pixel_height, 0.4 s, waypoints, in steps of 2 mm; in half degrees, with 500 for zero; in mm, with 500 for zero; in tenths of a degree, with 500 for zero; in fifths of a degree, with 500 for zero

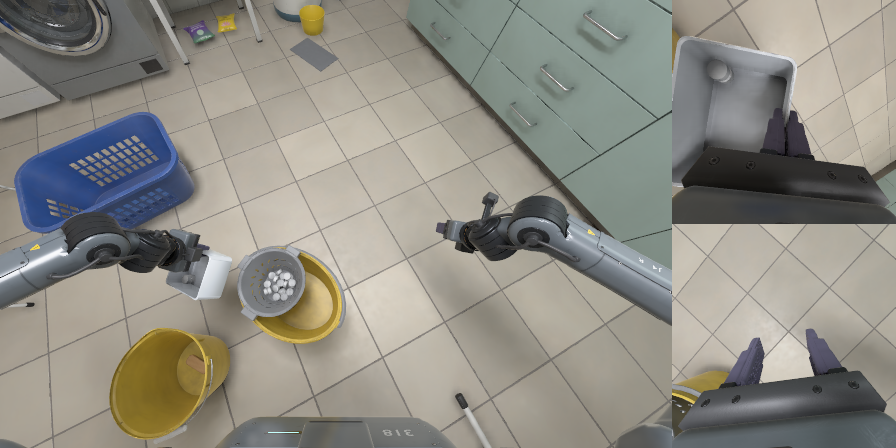R 330 647 232, 8 91 42, 98 0 -20, 60. L -380 666 178, 0 97 26, 27 -25 93, 8. Base. Head 0 69. Camera 1095, 0 93 36, 100 0 0

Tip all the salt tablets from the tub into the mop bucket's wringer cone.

R451229224 L178253203497520527493 E500500
